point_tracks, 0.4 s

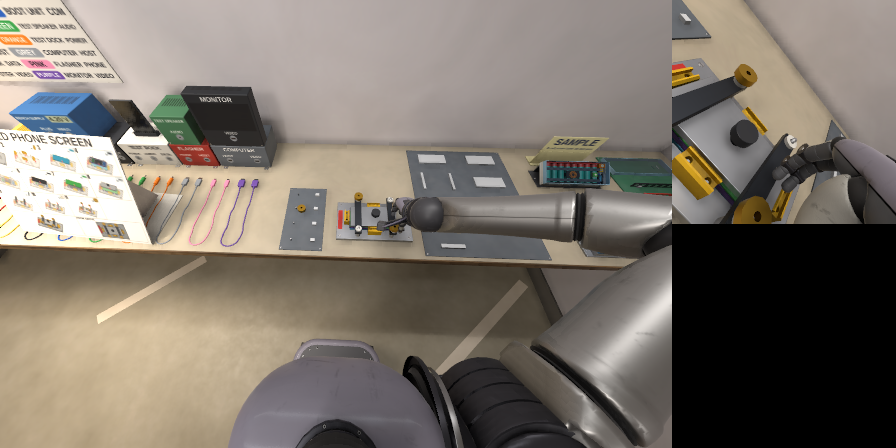R 174 -8 637, 0 53 85, 5 -85 53, 43, tips 6 11 104, 20 67 105, 5 66 105, -9 34 55. Base. Head 2 58. Camera 598, 0 -53 -85
0: (407.4, 193.1, 0.535)
1: (397.1, 229.7, 0.620)
2: (395.0, 211.2, 0.653)
3: (0.006, 0.011, 0.104)
4: (0.020, 0.067, 0.105)
5: (0.005, 0.066, 0.105)
6: (-0.009, 0.034, 0.055)
base: (0.000, 0.000, 0.000)
head: (0.043, 1.010)

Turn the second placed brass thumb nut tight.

0: (404.9, 199.8, 0.527)
1: (395.9, 230.6, 0.621)
2: (391.6, 221.9, 0.637)
3: (0.014, 0.035, 0.100)
4: (0.019, 0.058, 0.104)
5: (0.005, 0.057, 0.103)
6: (-0.009, 0.034, 0.053)
base: (0.000, 0.000, 0.001)
